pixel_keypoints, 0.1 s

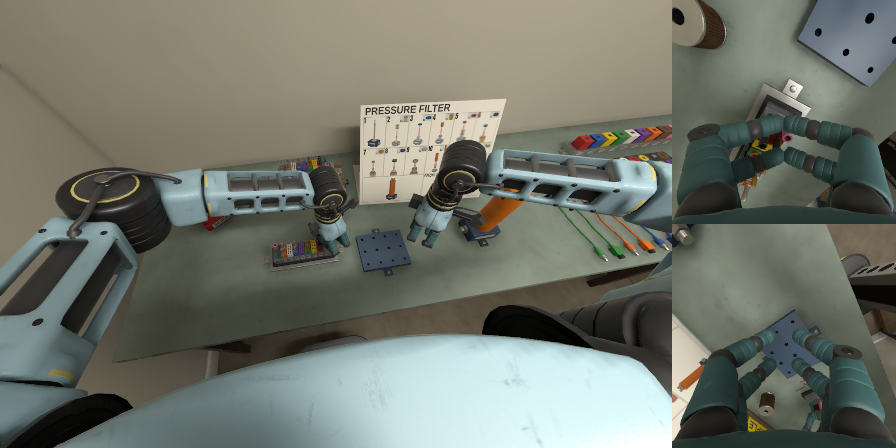R 208 24 557, 0 53 85, -41 77 -48, 17, tips 19 -17 131, 19 16 131, -19 17 131, -19 -17 131. L -19 48 624, 0 53 85, 62 67 -41, 0, tips 19 6 109, 19 -7 109, -19 -7 108, -19 7 108. Base. Head -11 58. Camera 623, 0 -52 -85

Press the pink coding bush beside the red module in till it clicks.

R600470501584506497580520504t500500500i500500500m500500500r500500500 L495492496498534492494521501t500499499i500501499m500502499r500498499 B500500500
